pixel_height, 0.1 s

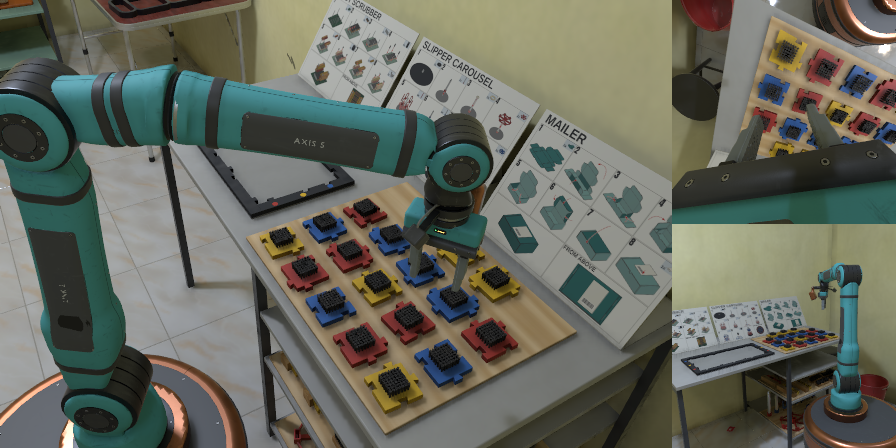R 167 659 681, -1 100 0, -90 0 43, 58. Camera 893, 1 63 77, 100 -2 0

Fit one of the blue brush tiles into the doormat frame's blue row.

R443275184501468500500
